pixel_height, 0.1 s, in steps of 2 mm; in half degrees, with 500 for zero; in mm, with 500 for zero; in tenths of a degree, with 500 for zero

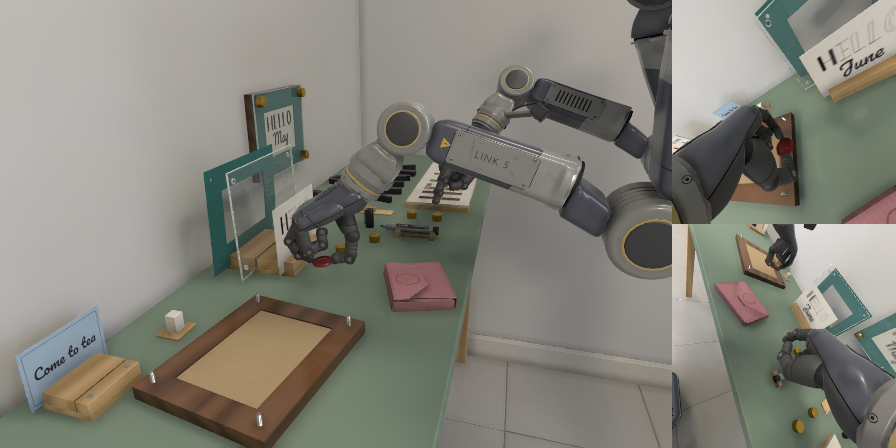R 231 283 891, -8 100 -4, -91 -9 -40, 0, tips 33 78 95, 29 110 122, 6 40 64, -10 38 58, -22 38 55. L -32 302 633, -4 100 0, 99 4 -15, 14, tips 17 -26 106, 17 -67 108, 6 -44 63, -10 -43 56, -22 -42 51. Base. Camera 1201, -1 35 94, 100 4 0

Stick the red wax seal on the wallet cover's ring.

R458194459t500500500m500500500r500499500l500500500 L358258448500494499486t500496498i501507496m500500500r500500500l501500500
